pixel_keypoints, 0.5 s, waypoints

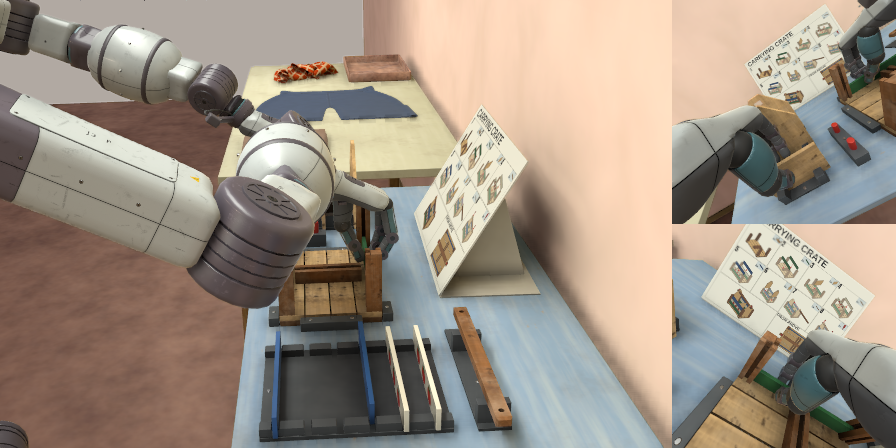R 54 50 1378, 8 92 39, 99 -10 4, 1, tips 22 47 153, 29 69 155, 6 69 154. L -95 -82 1613, 17 91 38, -98 18 3, 22, tips 21 -37 154, 30 -79 154, 6 -79 154. Base. Camera 623, -3 -92 -38

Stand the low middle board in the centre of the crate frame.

R524447500524541500533539500t502514495i500491497m500495498 L443360499447442500461439500t500493499i500507500m500507500 B500500500
